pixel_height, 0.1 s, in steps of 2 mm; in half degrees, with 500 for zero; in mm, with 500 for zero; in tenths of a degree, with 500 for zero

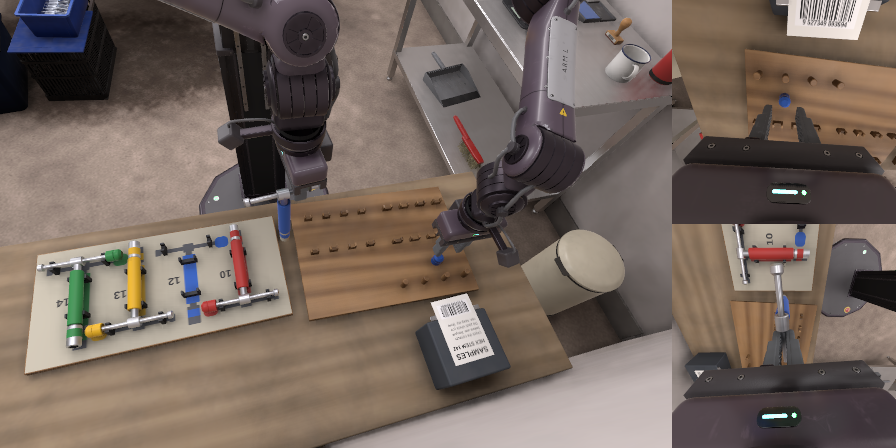R -5 504 335, 2 100 0, -34 1 94, 7. L 294 637 310, 0 100 0, -97 0 -23, 34. Base. Camera 1522, 10 87 48, 99 -11 0

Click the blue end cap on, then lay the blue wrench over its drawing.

R298189510501511502493 L446248440500500500500 B500500500
